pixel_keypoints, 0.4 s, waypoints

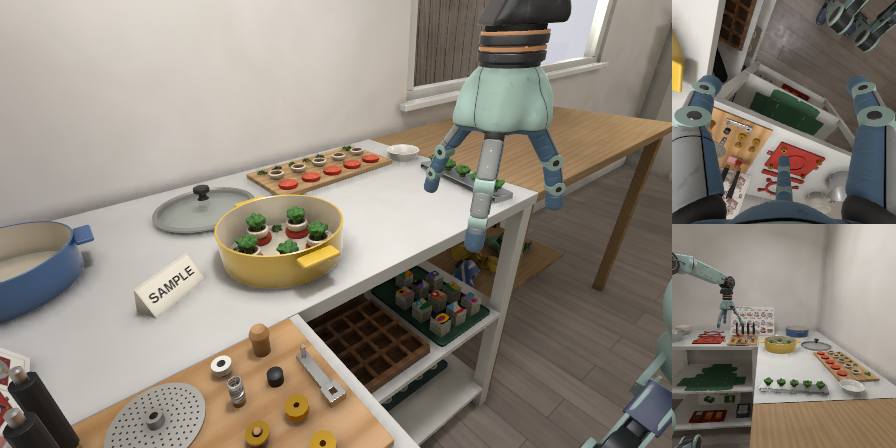R 172 -23 421, 4 87 48, 56 38 -74, 142, tips 0 -82 147, 71 41 147, -71 41 147. Base. Camera 395, -4 -87 -48

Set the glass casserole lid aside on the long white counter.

R666307499596438499718510498 B567445564
